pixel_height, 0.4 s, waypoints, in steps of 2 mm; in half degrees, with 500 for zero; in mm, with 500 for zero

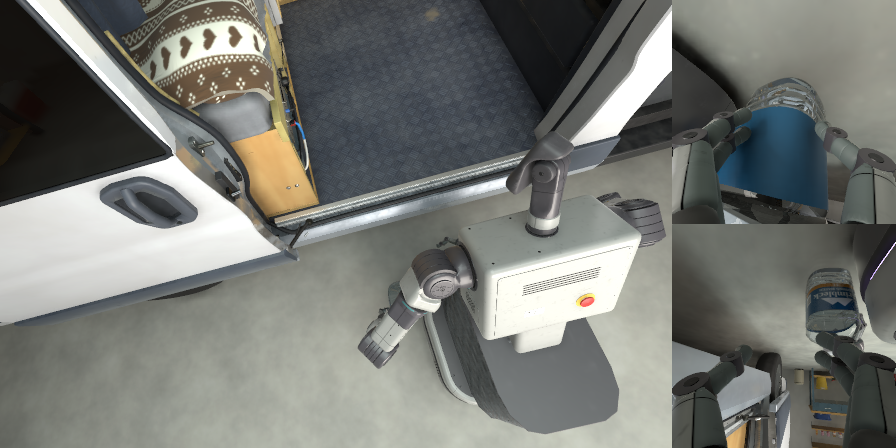R 239 1543 441, -72 69 -4, 15 10 -98, 70, tips 0 -44 145, 12 43 146, -12 43 146. L 24 1747 219, 36 84 40, -88 17 44, 70, tips 0 44 145, 12 -43 146, -12 -45 146. Camera 1854, -14 92 37, 99 15 0

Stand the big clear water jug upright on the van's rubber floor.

R441254155500500500499t500500501i500500500m500500500 L396310041500500500499t500500500i500499500m500505500
